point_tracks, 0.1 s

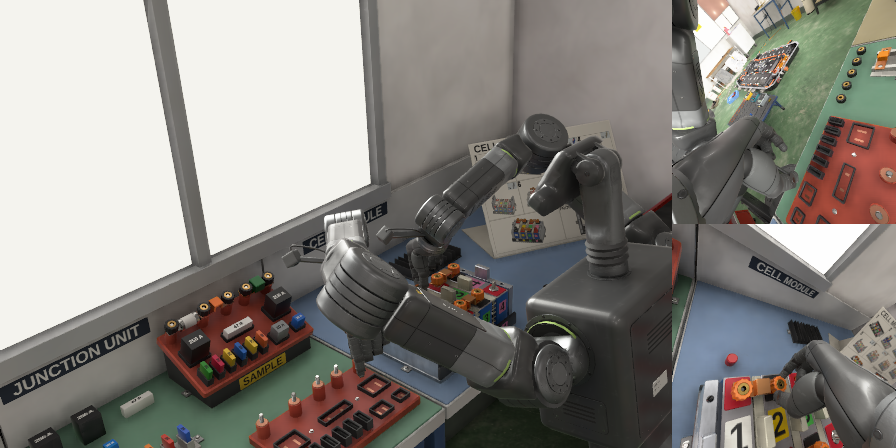R 175 128 1489, 8 91 42, -16 -40 90, 8, tips 12 31 124, 16 64 125, 7 45 63, -10 43 56, -22 42 51. L 37 234 1219, 8 91 41, -17 -40 90, 20, tips 15 -22 124, 15 -71 126, 7 -43 74, -10 -40 66, -22 -39 59. Base. Camera 1724, -8 -91 -41
0: (417.3, 232.4, 1.439)
1: (421.0, 287.5, 1.477)
2: (417.4, 281.1, 1.502)
3: (0.012, 0.031, 0.124)
4: (0.016, 0.064, 0.125)
5: (0.007, 0.045, 0.063)
6: (-0.010, 0.043, 0.056)
7: (-0.022, 0.042, 0.051)
10: (351.7, 299.3, 1.169)
11: (354.6, 353.4, 1.237)
12: (359.2, 366.9, 1.201)
13: (0.015, -0.022, 0.124)
14: (0.015, -0.071, 0.126)
15: (0.007, -0.043, 0.074)
16: (-0.010, -0.040, 0.066)
17: (-0.022, -0.039, 0.059)
base: (0.000, 0.000, 0.000)

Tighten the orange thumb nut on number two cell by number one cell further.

0: (417.1, 232.4, 1.440)
1: (420.2, 286.6, 1.480)
2: (417.7, 282.0, 1.498)
3: (0.012, 0.030, 0.124)
4: (0.016, 0.063, 0.125)
10: (351.1, 299.7, 1.169)
11: (352.9, 354.0, 1.236)
12: (359.9, 367.0, 1.200)
14: (0.015, -0.072, 0.126)
17: (-0.021, -0.039, 0.059)
